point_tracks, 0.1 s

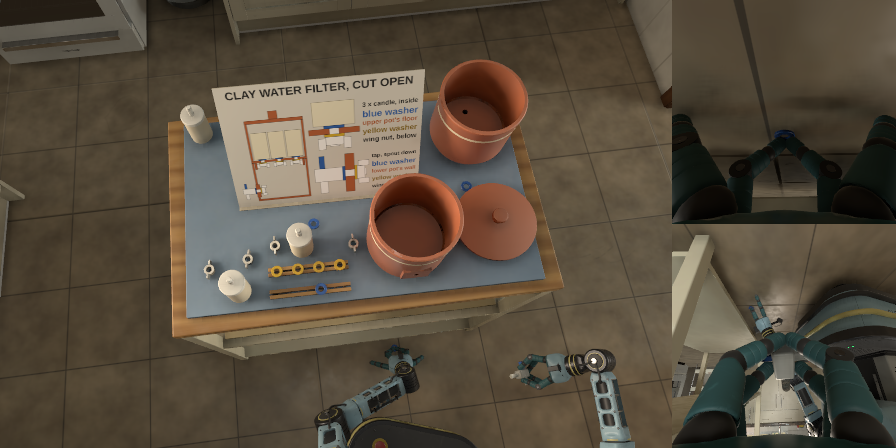R 585 458 1548, -68 35 64, 15 93 -34, 0, tips 19 -5 130, 19 8 130, -19 18 131, -19 -18 131. L 223 483 1873, -6 -13 99, -99 10 -5, 112, tips 18 92 115, 19 -93 114, -19 -5 130, -19 10 131. Base. Camera 1941, 0 -32 -95
0: (563.7, 365.8, 1.471)
1: (524.7, 368.9, 1.551)
2: (526.5, 375.6, 1.545)
3: (0.019, -0.005, 0.130)
4: (0.019, 0.008, 0.130)
5: (-0.019, 0.018, 0.131)
6: (-0.019, -0.018, 0.131)
10: (401.0, 366.2, 1.754)
11: (377.4, 354.9, 1.870)
12: (412.5, 351.1, 1.876)
13: (0.018, 0.092, 0.115)
14: (0.019, -0.093, 0.114)
15: (-0.019, -0.005, 0.130)
16: (-0.019, 0.010, 0.131)
base: (0.000, 0.000, 0.000)

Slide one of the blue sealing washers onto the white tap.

3: (0.019, -0.003, 0.129)
4: (0.019, 0.004, 0.129)
5: (-0.019, 0.012, 0.130)
6: (-0.019, -0.013, 0.130)
10: (401.6, 370.7, 1.751)
11: (377.9, 359.3, 1.866)
12: (413.0, 355.4, 1.872)
15: (-0.019, -0.004, 0.129)
